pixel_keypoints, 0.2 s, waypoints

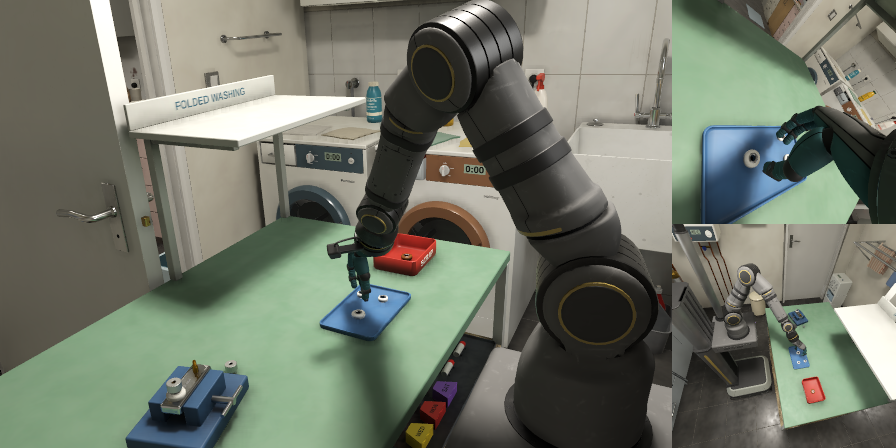R 46 115 957, 6 93 36, -20 -35 92, 37, tips 12 15 104, 20 64 105, 5 64 106. Base. Camera 512, -6 -93 -36

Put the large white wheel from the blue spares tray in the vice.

R519507492526613489517590494t500500500i500500500m500500500 B500500500
